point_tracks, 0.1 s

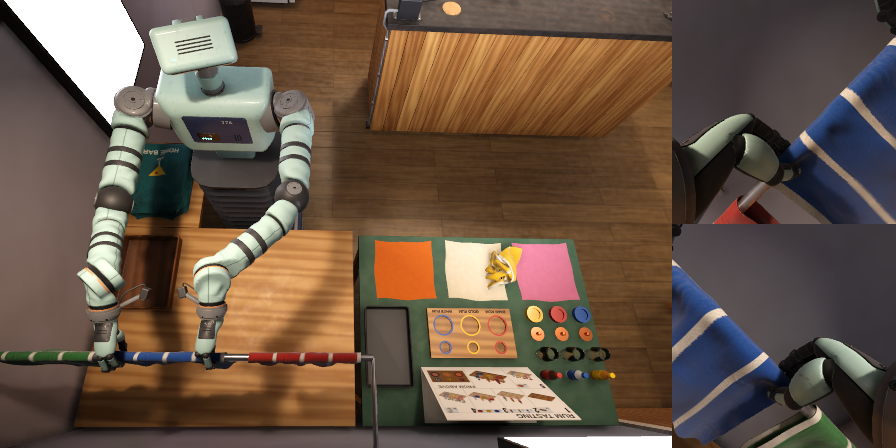R -497 310 840, -5 69 72, 1 73 -69, 12, tips 13 25 104, 18 49 104, 4 51 104. L -292 314 846, -4 76 65, -2 -65 76, 10, tips 13 -24 105, 18 -46 107, 3 -47 106. Base. Camera 1495, 4 -37 -93
0: (98.2, 332.7, 0.753)
1: (122.9, 350.3, 0.851)
2: (117.4, 363.9, 0.829)
3: (0.013, 0.025, 0.104)
4: (0.018, 0.049, 0.104)
5: (0.004, 0.051, 0.104)
10: (198.8, 328.5, 0.768)
11: (211.0, 352.0, 0.858)
12: (207.8, 364.0, 0.835)
13: (0.013, -0.024, 0.105)
14: (0.018, -0.046, 0.107)
15: (0.003, -0.047, 0.106)
base: (0.000, 0.000, 0.000)

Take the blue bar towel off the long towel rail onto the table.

0: (96.8, 330.7, 0.748)
1: (120.7, 351.4, 0.842)
2: (117.2, 360.0, 0.827)
3: (0.014, 0.042, 0.098)
4: (0.018, 0.042, 0.101)
5: (0.004, 0.048, 0.103)
10: (198.6, 326.3, 0.766)
11: (210.3, 352.2, 0.851)
12: (208.2, 360.2, 0.836)
13: (0.015, -0.043, 0.099)
14: (0.016, -0.031, 0.101)
15: (0.004, -0.039, 0.102)
